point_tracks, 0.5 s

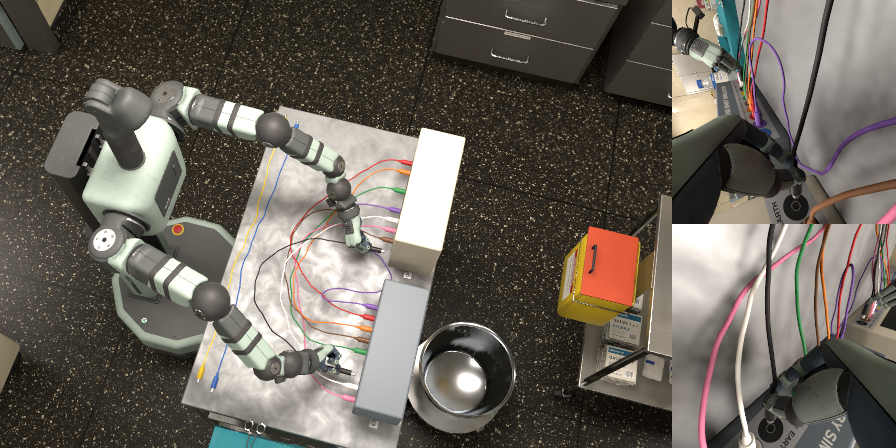R 2 394 1976, 61 62 49, 23 -73 64, 0, tips 13 31 104, 14 48 105, 5 37 59, -8 34 52. L 93 66 2116, 67 43 61, 24 -90 37, 0, tips 13 -33 105, 13 -49 106, 5 -37 59, -8 -35 52. Base. Camera 2026, 2 -38 -92
0: (307.9, 343.7, 1.918)
1: (334.9, 370.6, 1.970)
2: (336.5, 364.3, 1.983)
3: (0.013, 0.031, 0.104)
4: (0.014, 0.048, 0.105)
5: (0.005, 0.037, 0.059)
6: (-0.008, 0.034, 0.052)
10: (339.5, 228.0, 2.043)
11: (367.6, 242.5, 2.119)
12: (366.0, 248.7, 2.112)
13: (0.013, -0.033, 0.105)
14: (0.013, -0.049, 0.106)
15: (0.005, -0.037, 0.059)
16: (-0.008, -0.035, 0.052)
base: (0.000, 0.000, 0.000)

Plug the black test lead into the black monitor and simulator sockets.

0: (309.8, 344.4, 1.914)
1: (336.7, 371.3, 1.966)
2: (338.4, 365.0, 1.979)
3: (0.013, 0.034, 0.103)
4: (0.014, 0.044, 0.104)
10: (341.9, 226.6, 2.042)
11: (369.8, 241.2, 2.118)
12: (368.3, 247.4, 2.111)
13: (0.014, -0.040, 0.103)
14: (0.014, -0.042, 0.104)
15: (0.005, -0.037, 0.058)
16: (-0.008, -0.035, 0.051)
